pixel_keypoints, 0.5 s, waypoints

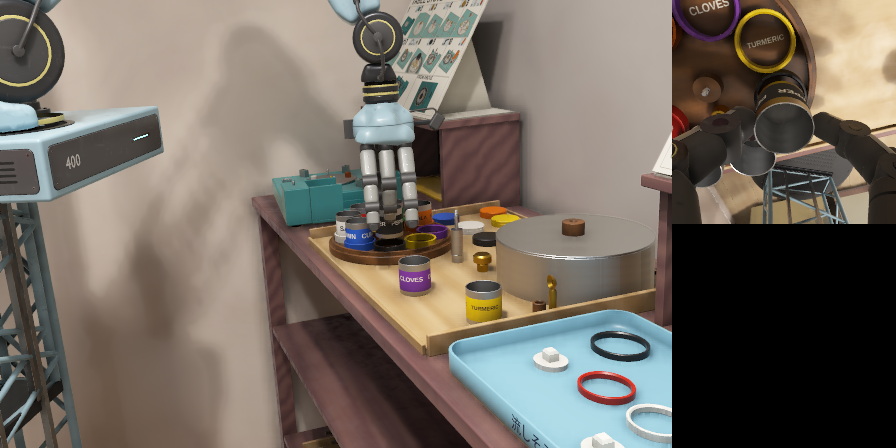R 88 -29 1241, 8 98 20, 0 20 -98, 41, tips 0 -33 176, 30 95 176, 0 31 177, -30 94 176. Camera 402, -7 -96 -26

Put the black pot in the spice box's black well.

R546388505550488499552497511t500511497i500500500m500483495r500500500
